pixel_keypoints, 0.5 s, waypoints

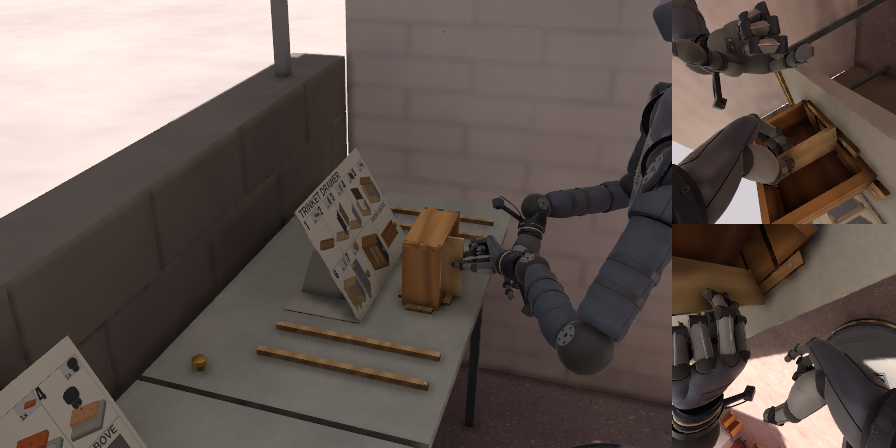R 434 132 1686, -6 50 -87, -40 78 48, 54, tips 15 0 125, 15 94 125, 6 44 74, -10 40 66, -21 39 60. L 290 91 1698, -88 8 47, -41 36 -84, 3, tips 16 -37 124, 24 -56 125, 5 -55 125, -10 -43 56, -21 -39 53. Base. Camera 946, -3 -89 -45

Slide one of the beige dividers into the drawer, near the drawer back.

R675542500692563499673602501t500500499i500499500m500500499r500500500l500500500 L654548507605554509606550505t501483493i498507497m501508496r500501499l501500500
